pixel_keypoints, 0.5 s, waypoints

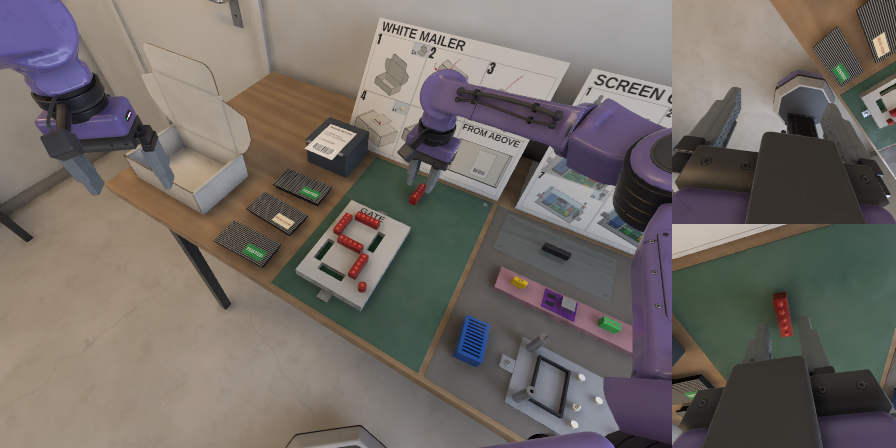R 191 -95 732, 0 62 78, 82 45 -36, 34. L -309 -65 492, 0 62 79, 99 -10 8, 94. Base. Camera 1395, 0 -62 -79

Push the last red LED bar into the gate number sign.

R593387536571441532593456532 L247328499 B500500500
